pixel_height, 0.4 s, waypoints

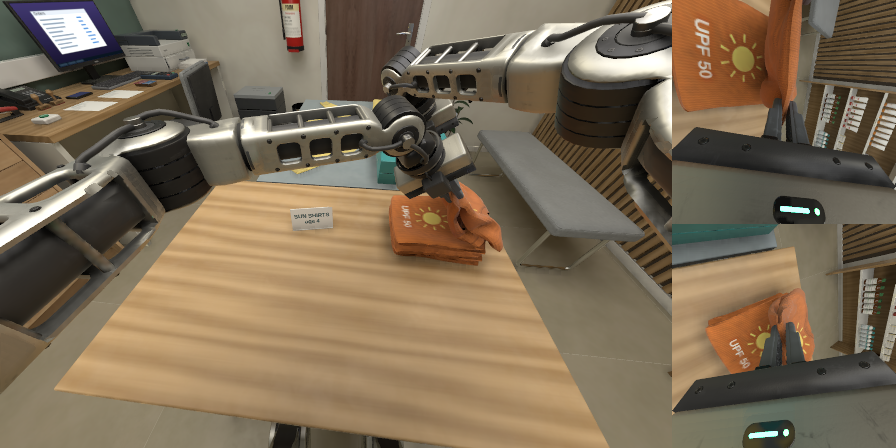R 240 268 469, 58 81 -2, 81 -58 -10, 7. L 225 268 342, 70 69 19, 72 -67 -18, 8. Base. Head 0 46. Camera 451, 0 72 70, 100 0 0

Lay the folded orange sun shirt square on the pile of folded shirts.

R412177131501500504497 L420211132501499514496 B500500500 E500499
